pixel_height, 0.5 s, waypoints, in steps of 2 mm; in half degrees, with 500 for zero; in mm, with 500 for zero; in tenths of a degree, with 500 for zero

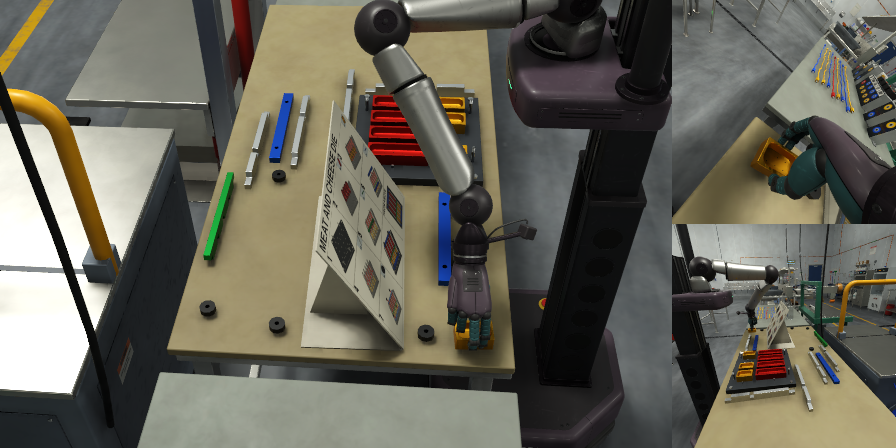R 219 1175 921, 0 100 0, -3 0 -100, 45, tips 15 17 124, 24 77 126, 6 77 125, -10 40 66, -22 39 59. Base. Camera 2058, -2 70 72, 100 3 0

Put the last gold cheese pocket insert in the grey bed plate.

R474328441500501499481t502523495i499489498m499490497r500500497l501500497 B500500500
